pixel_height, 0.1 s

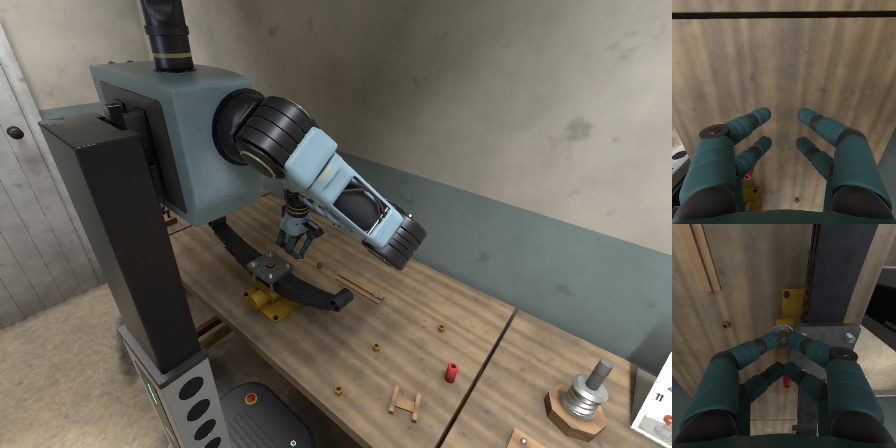R -105 569 779, -11 99 10, -66 0 -75, 6, tips 18 -12 129, 19 10 130, -19 6 128, -19 -6 128. L -386 580 1154, 1 100 0, 67 0 74, 27, tips 18 22 131, 19 -22 131, -19 -22 131, -19 22 131. Base. Camera 740, 1 52 85, 100 -2 0

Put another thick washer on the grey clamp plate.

R285250173500500500494t500507497i500489495m500493497r500507497 L229191160500500500501t500500500i500500500m500500500r500500500 B500500500
